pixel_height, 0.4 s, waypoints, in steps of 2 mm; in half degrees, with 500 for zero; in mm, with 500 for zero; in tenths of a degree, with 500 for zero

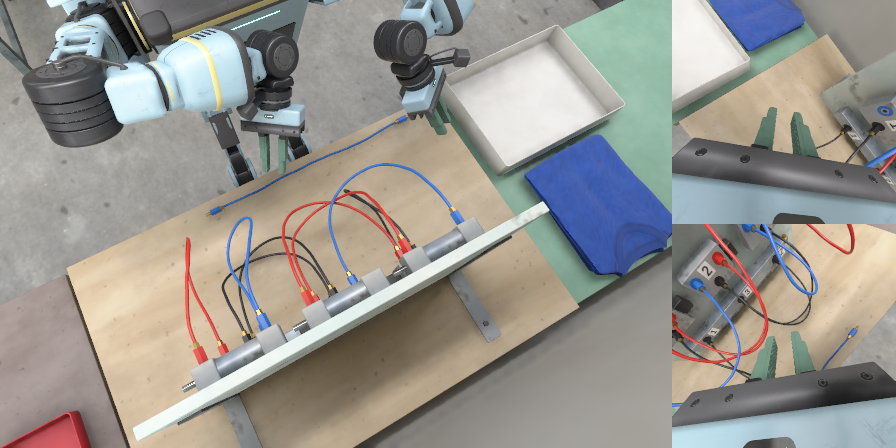R -101 741 356, -4 76 -65, -98 9 16, 21. L 244 746 460, 55 78 -30, -35 -11 -93, 21. Base. Camera 1853, 3 95 30, 100 -3 0

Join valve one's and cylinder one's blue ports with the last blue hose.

R240174510502550506500 L417116504507452497500 B500500500
